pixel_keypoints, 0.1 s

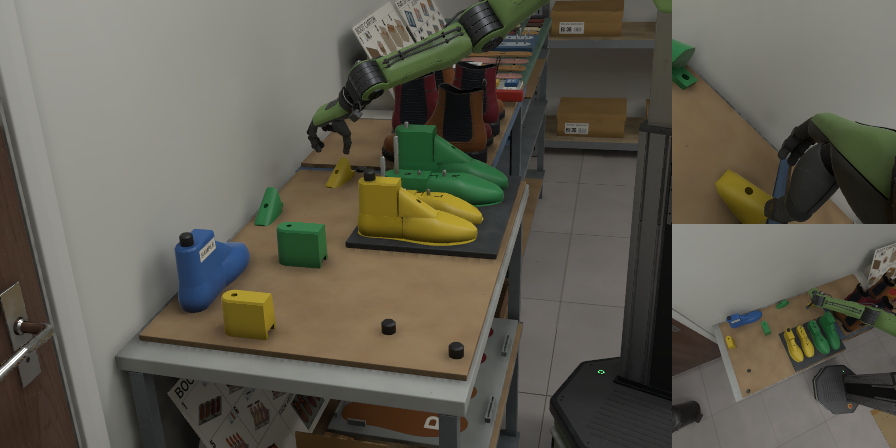R -8 -180 1984, 12 71 69, -92 -18 35, 51, tips 14 14 125, 24 80 125, 6 80 125, -10 40 66. Base. Camera 746, -7 -91 -41

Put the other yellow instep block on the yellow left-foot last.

R487325506510390503487384505t500500500i500500500m500500500r500500500 B500500500
